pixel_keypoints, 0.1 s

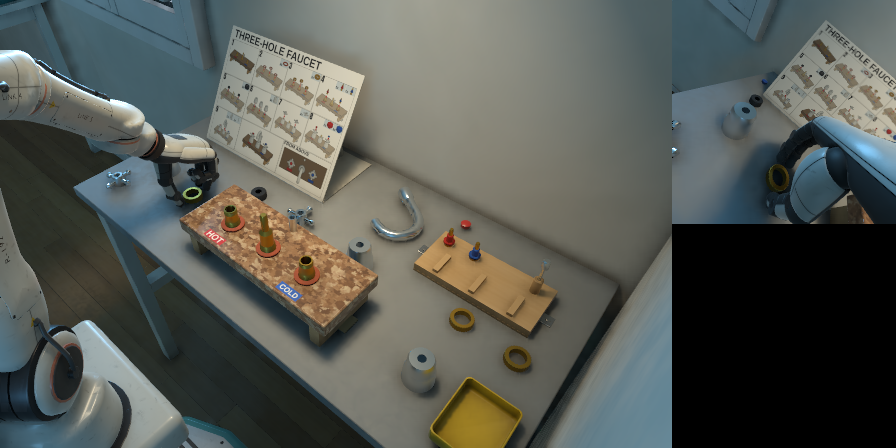R -341 -80 1160, 1 72 70, 54 -59 60, 54, tips 21 29 177, 34 104 178, 9 104 178, -14 57 94, -30 55 85. Base. Camera 777, -1 -71 -70

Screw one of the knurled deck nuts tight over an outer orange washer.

R343388502345461504365439500t500500500i500501500m500499500r500500499l500501500 B500500500
